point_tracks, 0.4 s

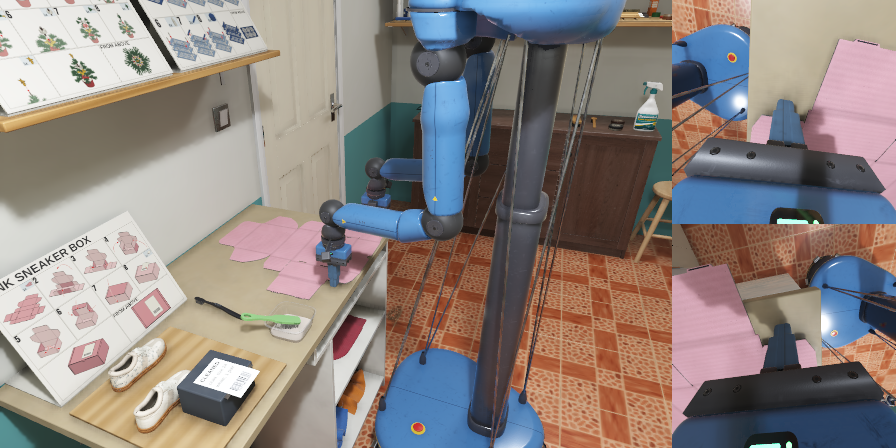R 146 6 1702, 4 88 48, 92 15 -36, 0. L -4 170 1393, 2 90 43, -92 -15 37, 0. Base. Camera 807, -3 -89 -46
0: (375.0, 194.9, 1.644)
1: (372.4, 224.3, 1.705)
2: (377.6, 225.2, 1.698)
10: (332.5, 244.7, 1.341)
11: (330.4, 279.5, 1.396)
12: (336.6, 280.9, 1.389)
base: (0.000, 0.000, 0.000)

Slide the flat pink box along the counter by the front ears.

0: (374.6, 194.6, 1.640)
1: (371.6, 224.5, 1.698)
2: (377.0, 225.4, 1.691)
10: (332.7, 243.0, 1.343)
11: (331.1, 277.2, 1.402)
12: (337.2, 278.5, 1.394)
